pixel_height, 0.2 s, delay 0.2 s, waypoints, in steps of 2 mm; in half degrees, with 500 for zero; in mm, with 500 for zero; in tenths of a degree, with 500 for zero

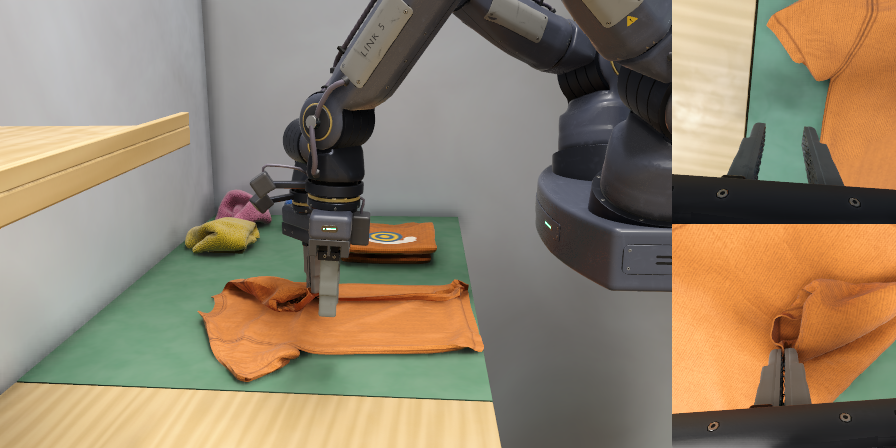R -39 367 1051, 1 100 0, -59 0 81, 2. L -15 311 829, -7 100 0, 6 0 100, 34. Base. Camera 1192, 0 25 97, 100 2 0

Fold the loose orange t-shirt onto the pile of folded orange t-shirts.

R315291409500516500499 L328299441 B500499500
